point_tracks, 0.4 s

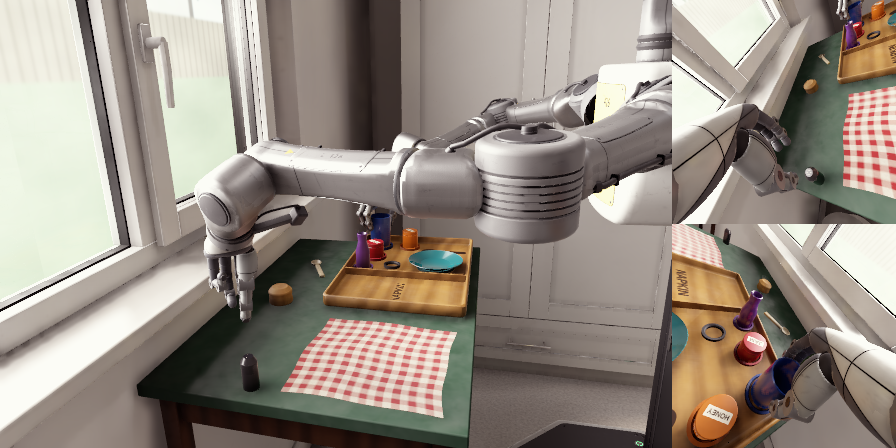R 127 -2 1418, 5 96 28, -91 16 -38, 51, tips 13 17 134, 26 85 135, 6 84 135, -11 47 60. L -149 128 782, 5 96 29, 41 25 -88, 42, tips 14 -22 134, 26 -80 135, 6 -80 135, -11 -43 72. Base. Camera 1242, -5 -96 -29
0: (378.1, 181.1, 1.384)
1: (389.9, 220.3, 1.431)
2: (368.1, 224.1, 1.404)
3: (0.013, 0.017, 0.134)
4: (0.026, 0.085, 0.135)
5: (0.006, 0.084, 0.135)
6: (-0.011, 0.047, 0.060)
10: (232.9, 231.5, 0.747)
11: (246.2, 311.5, 0.755)
12: (236.5, 296.1, 0.809)
13: (0.014, -0.022, 0.134)
14: (0.026, -0.080, 0.135)
15: (0.006, -0.080, 0.135)
16: (-0.011, -0.043, 0.072)
base: (0.000, 0.000, 0.000)

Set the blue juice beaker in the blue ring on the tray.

0: (378.4, 183.5, 1.385)
1: (388.0, 222.9, 1.430)
2: (370.7, 226.0, 1.409)
3: (0.014, 0.028, 0.133)
4: (0.025, 0.079, 0.135)
5: (0.006, 0.078, 0.134)
6: (-0.011, 0.046, 0.060)
10: (232.8, 231.6, 0.747)
11: (246.1, 311.5, 0.755)
12: (236.4, 296.1, 0.810)
15: (0.006, -0.081, 0.135)
